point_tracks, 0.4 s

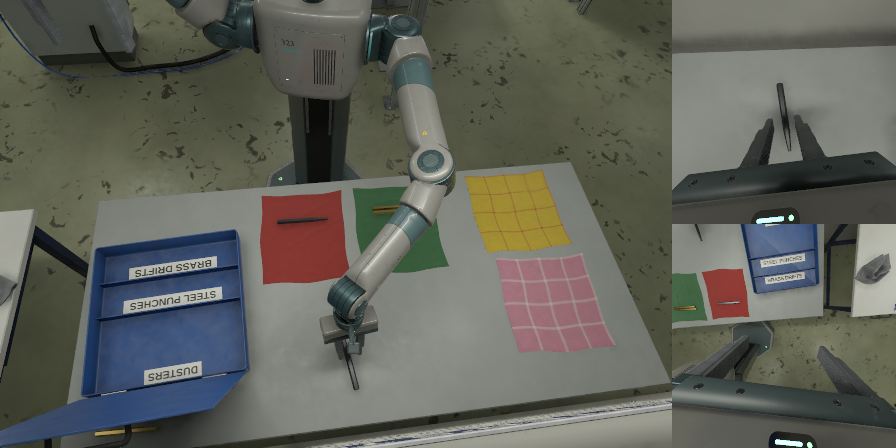R -462 -349 781, -3 45 89, -99 -11 2, 128. L 34 327 1059, 3 67 74, -97 20 -14, 38. Base. Camera 2045, 4 -45 -89
0: (55.1, -23.6, 0.674)
1: (129.7, 42.9, 0.779)
2: (53.0, 34.6, 0.782)
10: (348.0, 327.9, 0.970)
11: (337.4, 353.0, 1.055)
12: (359.3, 347.4, 1.064)
base: (0.000, 0.000, 0.000)

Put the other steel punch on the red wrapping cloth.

0: (55.3, -23.9, 0.674)
1: (129.8, 42.7, 0.780)
2: (53.1, 34.4, 0.782)
10: (348.8, 330.5, 0.970)
11: (338.2, 355.8, 1.054)
12: (360.0, 350.2, 1.063)
